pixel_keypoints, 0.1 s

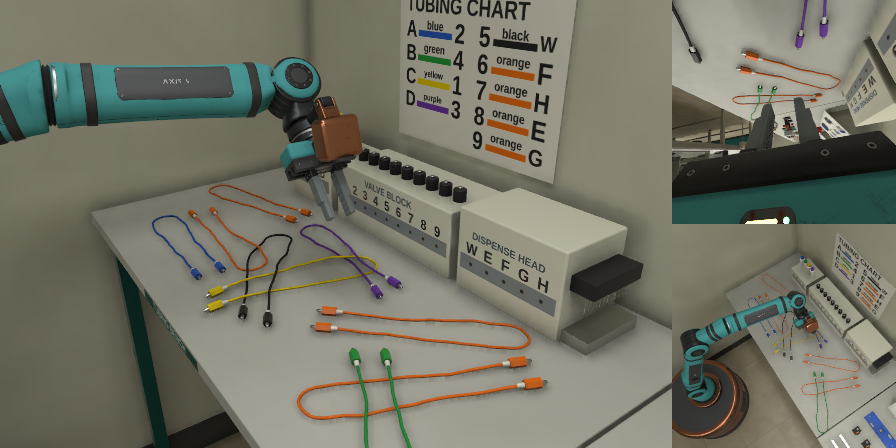R 4 -23 960, 35 92 -18, 86 -24 45, 27. Camera 1384, -3 -91 -42

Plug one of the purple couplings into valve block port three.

R510422529513526531539519523
